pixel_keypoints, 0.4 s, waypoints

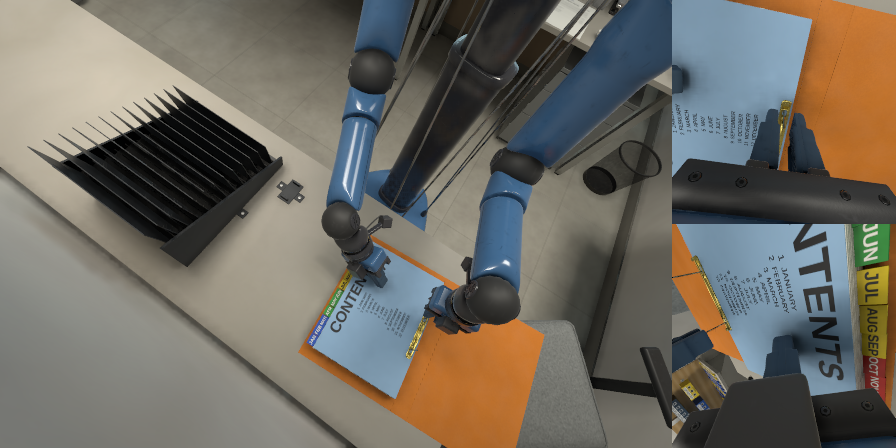R 110 138 734, 45 65 62, -68 -20 71, 0. L 222 204 679, -11 38 92, 86 50 -10, 15. Base. Camera 760, 11 -37 -92

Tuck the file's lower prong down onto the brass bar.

R524540503547585504540581503 L622624500600637501592629499 B500500500
